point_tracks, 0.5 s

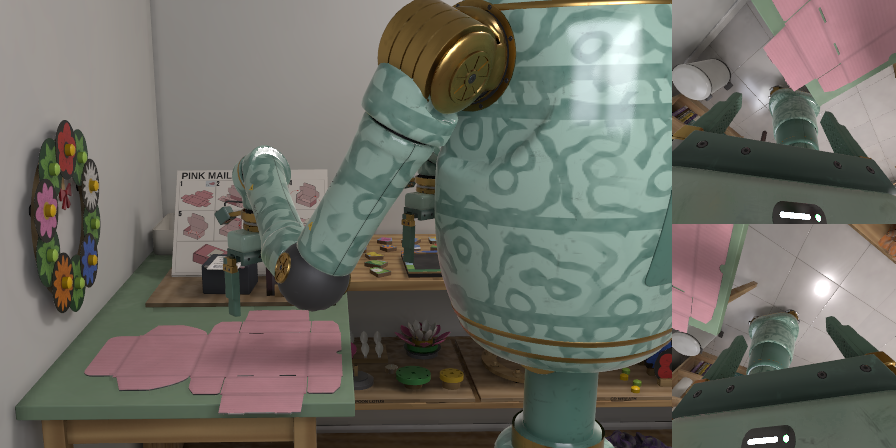R 186 56 1492, -2 98 20, 75 -12 66, 110. L -116 125 1231, 1 97 22, 75 -15 64, 110. Base. Camera 600, -1 -97 -22
0: (431.3, 191.4, 1.468)
1: (406.0, 255.7, 1.449)
2: (449.4, 246.5, 1.535)
10: (262.2, 227.7, 1.204)
11: (295.4, 290.4, 1.273)
12: (231.2, 307.8, 1.189)
base: (0.000, 0.000, 0.000)

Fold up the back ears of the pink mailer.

0: (431.4, 191.5, 1.468)
1: (406.2, 255.7, 1.450)
2: (449.5, 246.6, 1.535)
10: (262.3, 227.7, 1.205)
11: (295.5, 290.4, 1.273)
12: (231.3, 307.7, 1.190)
base: (0.032, -0.062, 0.124)
